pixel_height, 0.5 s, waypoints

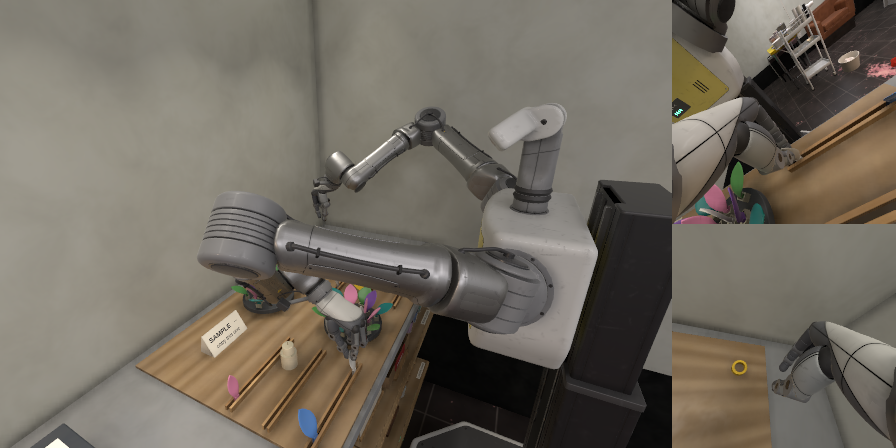R -68 439 1150, 1 100 0, -53 0 85, 7, tips 16 34 135, 16 67 136, 7 48 80, -11 44 71. L 16 572 594, 14 99 -7, -87 15 46, 0, tips 17 -41 134, 18 -57 136, 6 -47 76, -11 -43 67. Base. Camera 641, -1 38 92, 100 3 0

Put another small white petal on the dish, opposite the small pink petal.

R321215203500500500499t500500500i500500500m500500499r500500500 L350342100500500500501t500493498i501508497m500500495r500499495 B500500500
